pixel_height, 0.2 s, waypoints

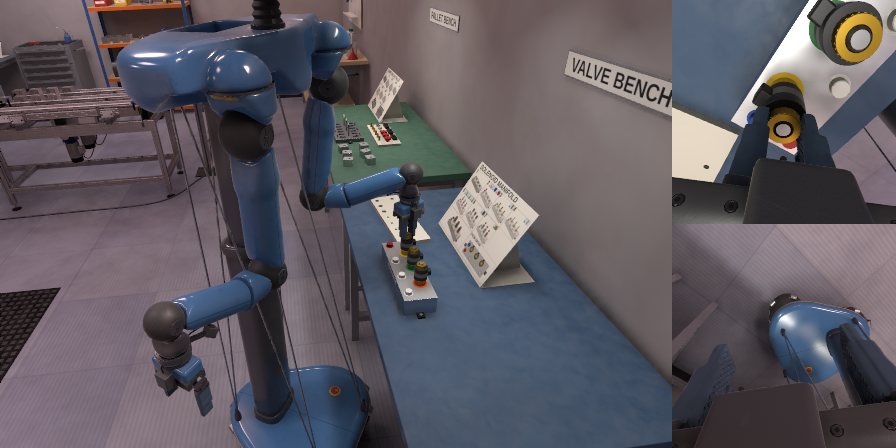R -346 806 626, 0 100 0, -87 0 49, 94. L 216 817 1278, -1 100 0, -85 0 -52, 27. Base. Camera 959, -2 52 86, 100 3 0

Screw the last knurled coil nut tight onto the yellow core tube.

R187397152 L406232141500552500473 B500500500
